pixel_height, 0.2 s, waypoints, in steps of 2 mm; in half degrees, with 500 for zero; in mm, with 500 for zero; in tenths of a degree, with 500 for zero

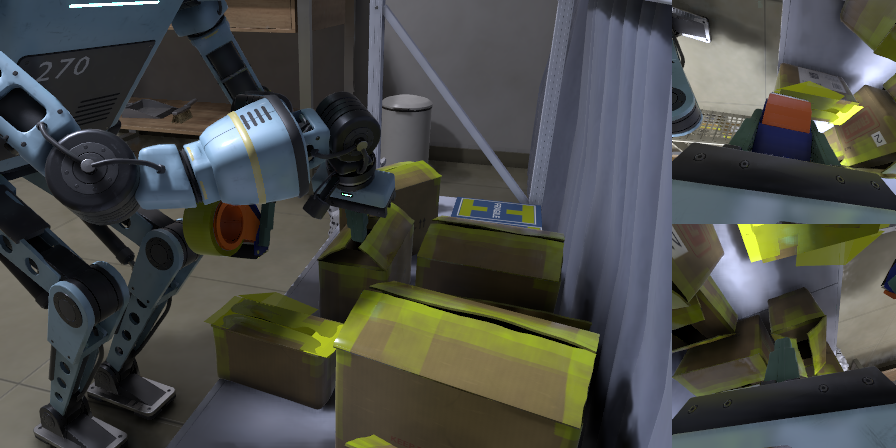R 36 363 801, 11 91 41, -92 -7 39, 0. L -150 396 848, -7 89 -46, 92 -12 -38, 58. Base. Camera 899, 0 40 92, 100 0 0

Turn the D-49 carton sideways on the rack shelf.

R358231268 L246237252500500500491 B500532510
